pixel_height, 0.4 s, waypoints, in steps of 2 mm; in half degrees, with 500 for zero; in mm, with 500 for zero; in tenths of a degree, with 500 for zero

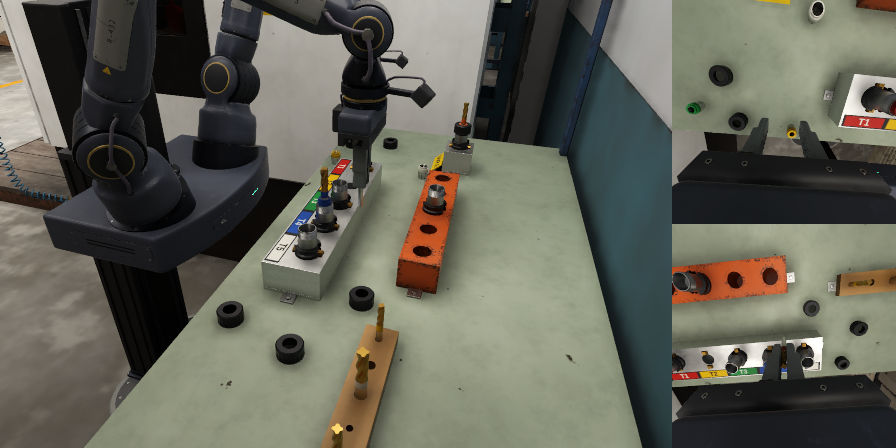R 43 327 664, 0 100 0, -31 0 -95, 7. L 74 390 1145, 0 100 0, -30 -1 -95, 44. Base. Camera 1369, 0 53 85, 100 -1 0

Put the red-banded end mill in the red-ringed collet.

R362136526500500500493 L369109476501500500500 B500500500
